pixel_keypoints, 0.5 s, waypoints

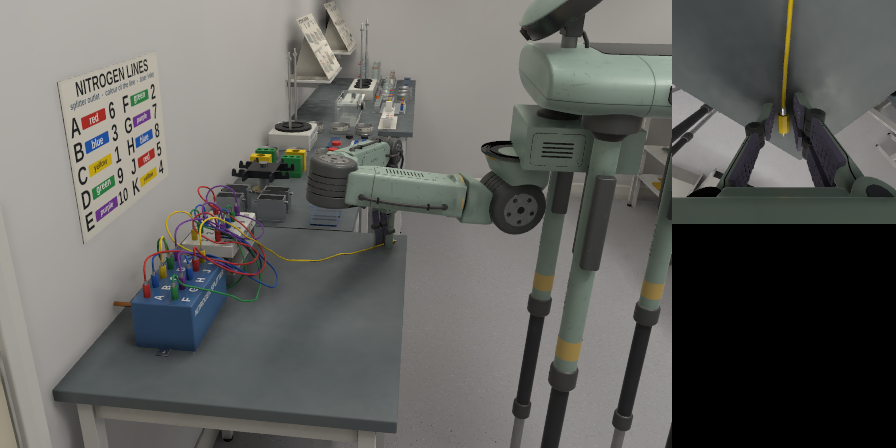R 130 42 1631, 3 91 41, -54 -33 77, 22. Base. Camera 1443, 1 -92 -38

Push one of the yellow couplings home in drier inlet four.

R548460500550525505545521495 B500500500
